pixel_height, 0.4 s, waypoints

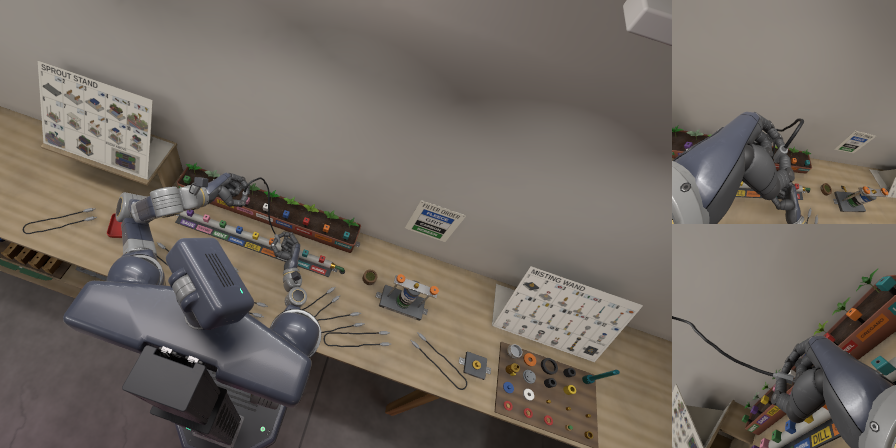R -27 1282 703, -76 -7 64, 64 -2 76, 2, tips 20 34 107, 19 58 109, 7 45 62, -10 43 55, -22 42 50. L -107 984 664, 84 54 -4, -4 -1 -100, 1, tips 17 -35 105, 19 -56 108, 7 -45 63, -10 -43 56, -22 -41 51. Base. Camera 1471, 13 85 51, 99 -15 0

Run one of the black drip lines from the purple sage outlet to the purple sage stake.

R275237178499503503498t501508495i501492495m500500500r500500500l500500500 L248193500501499498499t502486492i504516489m500500500r500500500l500500500 B500500500
